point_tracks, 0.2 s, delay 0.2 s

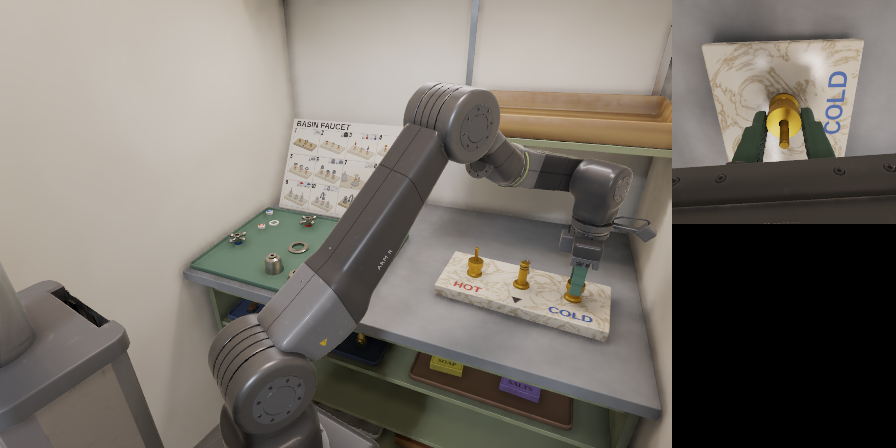R 493 123 866, 6 88 47, -46 44 -77, 33. Camera 609, -6 -88 -47
0: (588.2, 232.0, 0.809)
1: (575.1, 275.7, 0.886)
2: (574.6, 290.0, 0.846)

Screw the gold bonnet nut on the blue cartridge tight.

0: (588.3, 231.9, 0.809)
1: (581.9, 279.6, 0.874)
2: (567.8, 286.2, 0.857)
